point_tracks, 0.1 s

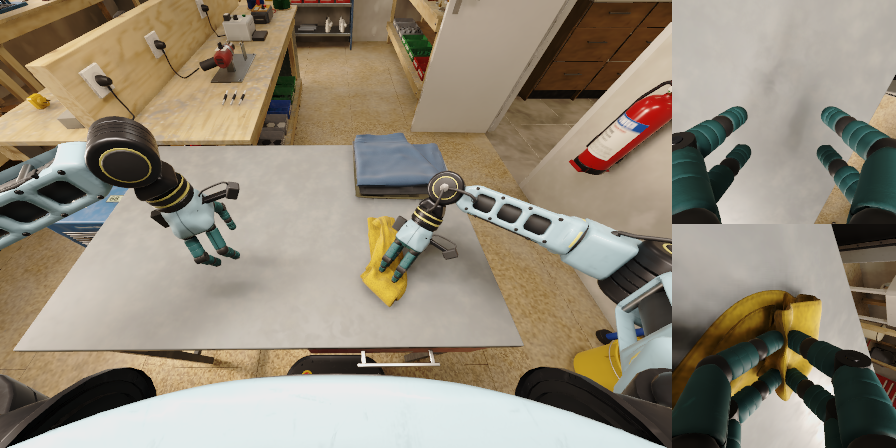R 131 112 533, -43 83 36, -51 10 -85, 0, tips 19 -8 130, 19 8 132, -19 7 132, -19 -9 131. L -229 37 456, 14 57 81, 34 74 -58, 58, tips 19 37 131, 19 -37 131, -19 -37 131, -19 38 131. Base. Head 0 55. Camera 661, 0 -57 -82
0: (418.2, 228.5, 0.490)
1: (391.2, 268.7, 0.542)
2: (388.6, 271.1, 0.525)
3: (0.019, -0.008, 0.130)
4: (0.019, 0.008, 0.132)
5: (-0.019, 0.007, 0.132)
6: (-0.019, -0.009, 0.131)
10: (181.5, 203.4, 0.358)
11: (223.7, 257.0, 0.433)
12: (221.6, 226.5, 0.478)
13: (0.019, 0.037, 0.131)
14: (0.019, -0.037, 0.131)
15: (-0.019, -0.037, 0.131)
16: (-0.019, 0.038, 0.131)
base: (0.000, 0.000, 0.000)
head: (-0.001, 0.959)

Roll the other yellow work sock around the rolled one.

0: (420.1, 227.2, 0.500)
1: (390.8, 269.1, 0.534)
2: (389.0, 270.4, 0.516)
3: (0.019, 0.019, 0.113)
4: (0.019, -0.032, 0.099)
5: (-0.019, -0.032, 0.100)
6: (-0.019, 0.029, 0.101)
10: (181.5, 203.4, 0.358)
11: (223.7, 256.9, 0.433)
12: (221.7, 226.5, 0.478)
13: (0.019, 0.038, 0.131)
14: (0.019, -0.038, 0.131)
15: (-0.019, -0.038, 0.131)
